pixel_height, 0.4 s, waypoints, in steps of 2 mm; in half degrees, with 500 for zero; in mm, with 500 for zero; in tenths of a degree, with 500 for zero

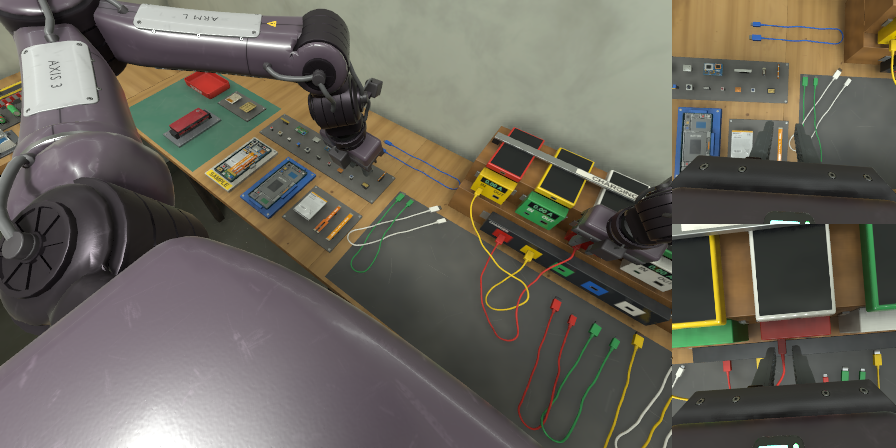R 508 522 265, 21 94 27, 77 0 -63, 22. L 51 459 424, 25 93 27, 74 -1 -67, 28. Base. Camera 1472, 0 86 52, 100 0 0

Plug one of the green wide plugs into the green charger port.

R616289471501508499500 L359165507500500500500 B500500500
